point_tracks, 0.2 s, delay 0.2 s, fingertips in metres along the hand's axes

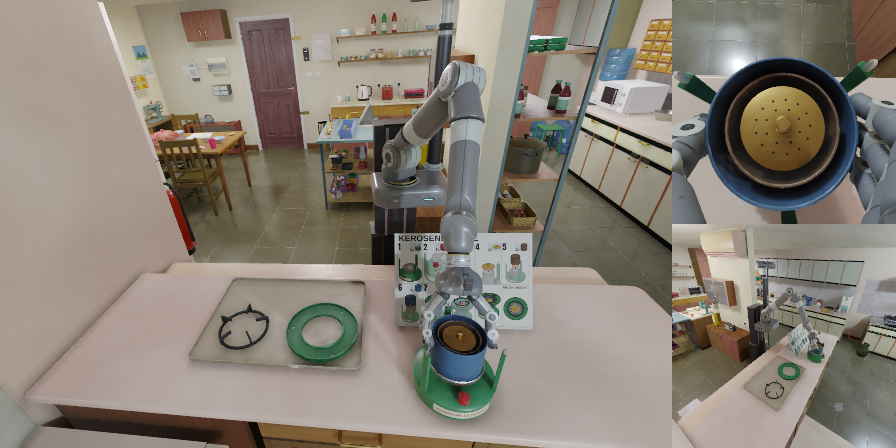R 300 280 806, -4 100 -9, -99 -3 17, 130, tips 0 -79 175, 30 69 178, 0 74 178, -30 70 178. Base. Camera 1761, -7 -86 -51
0: (457.1, 287.1, 0.817)
1: (489.0, 339.0, 0.793)
2: (425.3, 333.8, 0.819)
3 thumb: (0.000, -0.079, 0.175)
4 index: (0.030, 0.069, 0.178)
5 middle: (0.000, 0.074, 0.178)
6 ring: (-0.030, 0.070, 0.178)
base: (0.000, 0.000, 0.000)

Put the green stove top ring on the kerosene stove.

0: (458.6, 279.2, 0.804)
1: (493.2, 331.9, 0.779)
2: (424.5, 326.6, 0.806)
3 thumb: (0.000, -0.082, 0.176)
4 index: (0.030, 0.080, 0.178)
5 middle: (0.000, 0.079, 0.178)
6 ring: (-0.030, 0.080, 0.178)
